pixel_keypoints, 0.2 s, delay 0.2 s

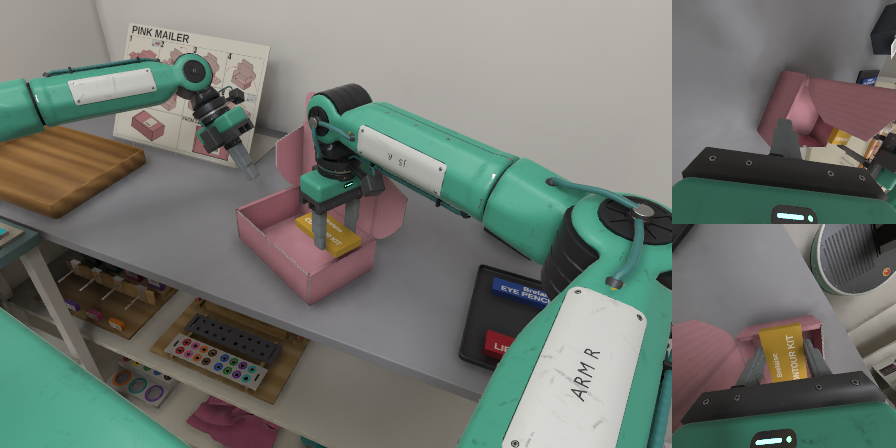R -1 16 724, -4 80 60, -76 36 -54, 54. L -169 -101 872, 49 82 29, 71 -18 -69, 0. Base. Camera 1423, 4 -79 -61

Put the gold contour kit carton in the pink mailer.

R472423600487499587457520596 L381343500419420497411426502
